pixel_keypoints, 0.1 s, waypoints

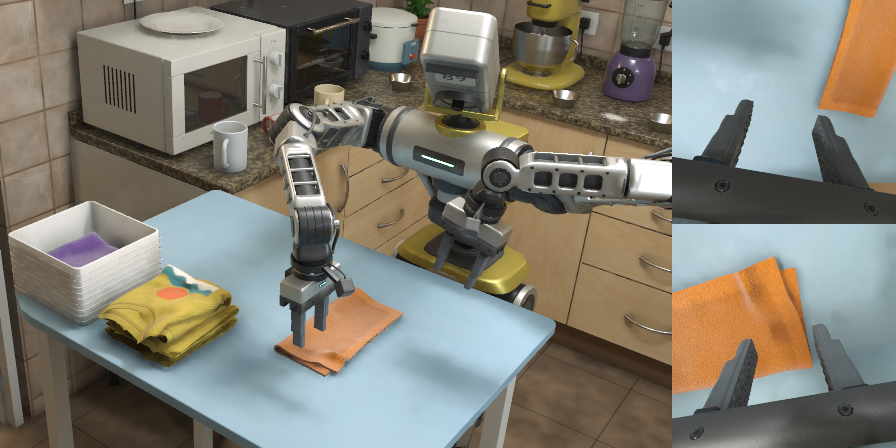R -45 185 1483, -4 88 48, -58 37 -72, 50. L 207 84 1497, -29 83 48, -78 -49 39, 54. Base. Camera 906, 6 -89 -46

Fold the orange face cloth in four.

R469574499483643504456677501 L653477489611550488651583485 B500500500
